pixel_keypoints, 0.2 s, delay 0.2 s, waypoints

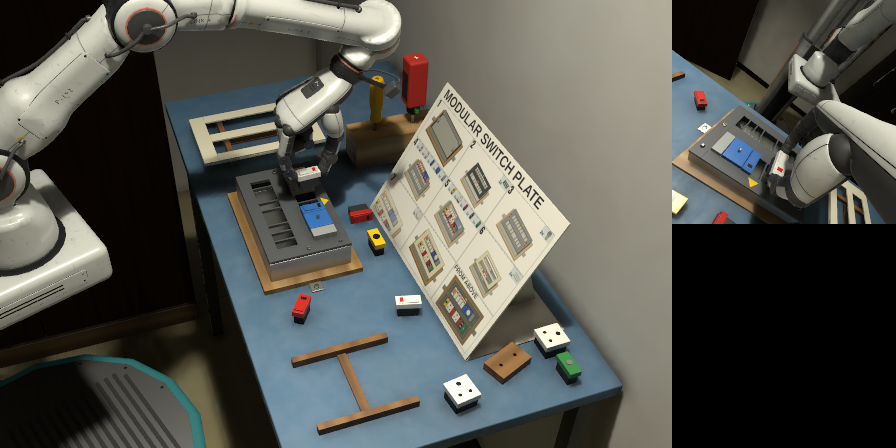R -53 -102 1628, -2 76 65, -93 22 -30, 22, tips 21 36 176, 21 96 178, 10 64 89, -15 60 80, -31 60 72. Base. Camera 1155, -1 -74 -67

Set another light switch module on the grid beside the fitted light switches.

R469347509476423508462427511t502525493i504477493m500500500r500500500l501499501
